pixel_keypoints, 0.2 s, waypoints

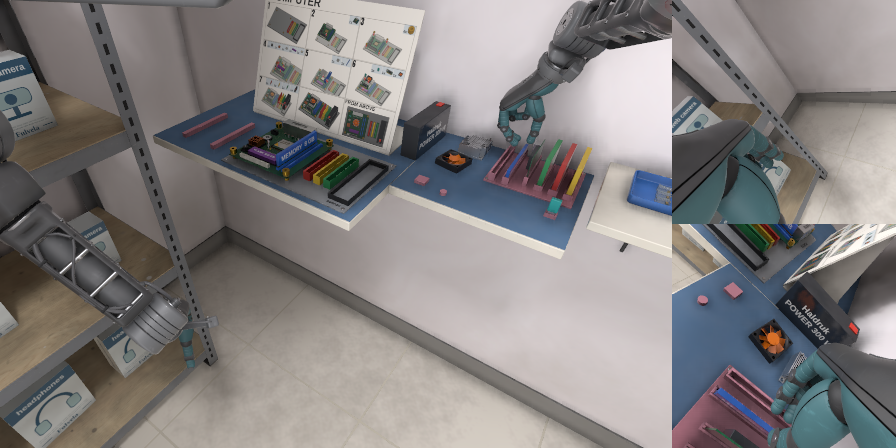R 386 -178 844, 32 76 57, -78 -13 61, 13, tips 15 33 124, 24 61 126, 6 61 125, -10 40 66. L -308 242 851, 0 77 64, 34 60 -72, 96, tips 15 12 123, 21 -106 124, 4 -106 125, -13 -107 122. Camera 1364, 0 -77 -64

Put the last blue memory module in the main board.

R680297508693378505673378510t500500500i500500500m500500500r500501500 L338615500
